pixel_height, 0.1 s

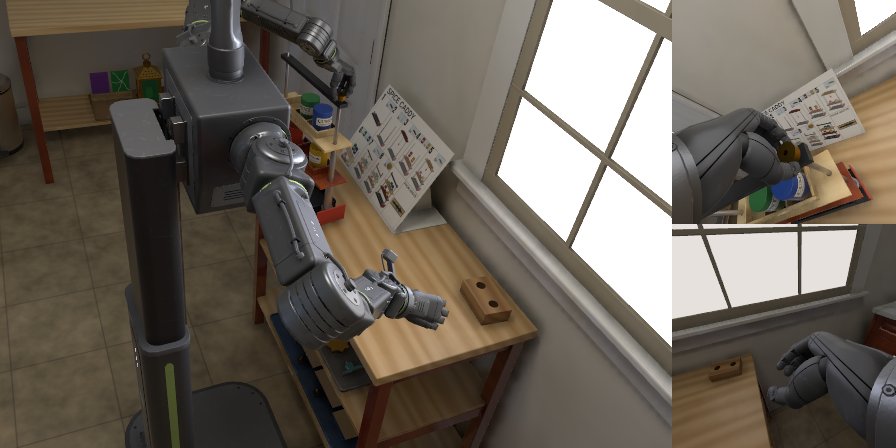R 283 938 924, 20 71 68, 96 0 -28, 24, tips 13 21 104, 18 58 106, 3 58 105, -11 58 103, -23 60 91. L 99 819 1542, 0 100 0, -75 0 -66, 23, tips 13 -22 104, 18 -58 105, 3 -56 105, -11 -52 102, -23 -54 91. Base. Camera 1240, 7 63 77, 99 -11 0

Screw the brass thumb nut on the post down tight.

R425302303 L339094421500536500485t501484495i499512497m500505498r500501500l500501500 B500500500
